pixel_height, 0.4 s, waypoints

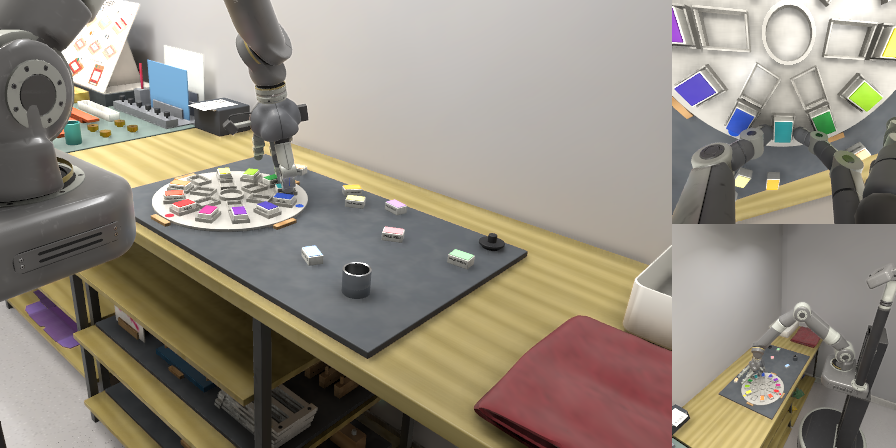R -87 443 1188, 14 99 10, -29 -6 95, 26, tips 0 -27 176, 30 126 155, 0 23 179, -30 126 155. Base. Camera 492, 2 41 91, 100 -4 0

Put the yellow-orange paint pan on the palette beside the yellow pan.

R291168073500500501513t500493500i500500500m500508500r500500500 B500500500
